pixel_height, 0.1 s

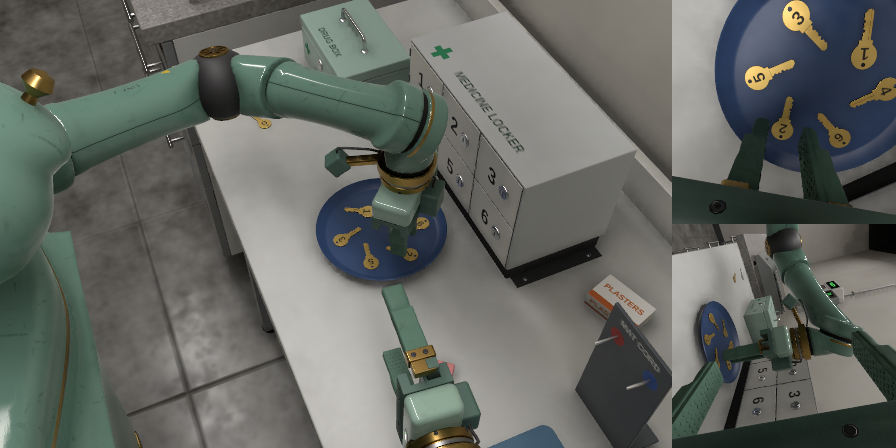R 28 634 370, -26 1 97, -1 -100 1, 110. L 52 759 586, 0 100 0, 40 0 92, 27. Camera 800, -4 78 63, 100 5 0

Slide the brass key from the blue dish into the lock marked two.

R394330166 L404238037
